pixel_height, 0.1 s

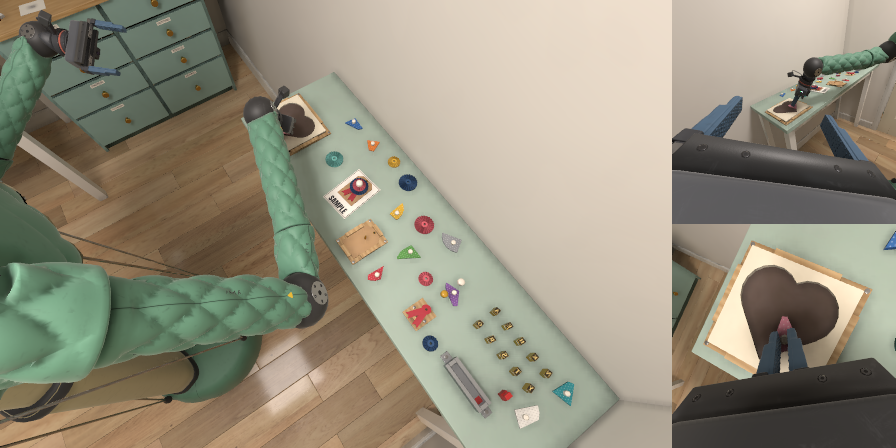R -171 894 711, 16 86 49, 95 0 -32, 11. L -603 669 790, 99 7 -12, -14 37 -92, 110. Base. Camera 936, -1 92 38, 100 1 0

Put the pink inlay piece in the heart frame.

R285126037500500500496 L116049267500500500500
